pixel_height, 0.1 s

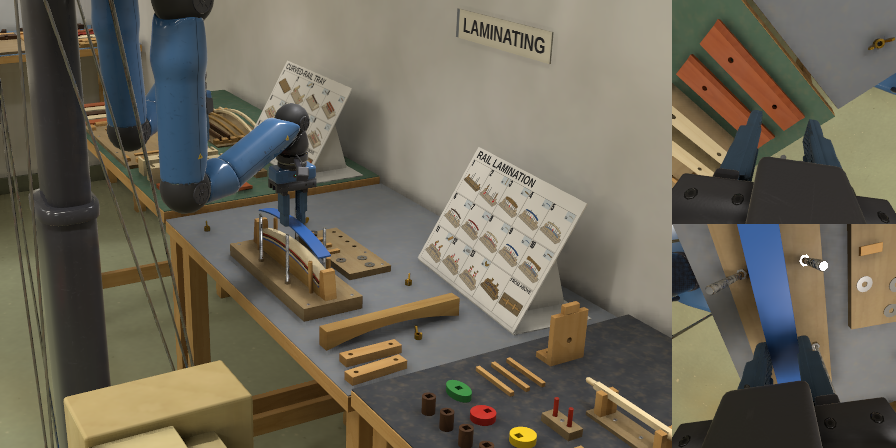R -90 784 2061, 0 100 0, 89 0 46, 29. L -356 738 2522, 4 99 9, -40 10 -91, 44. Base. Camera 935, 0 36 93, 100 -1 0

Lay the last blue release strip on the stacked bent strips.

R291220145500498500471 L198138197 B500500500
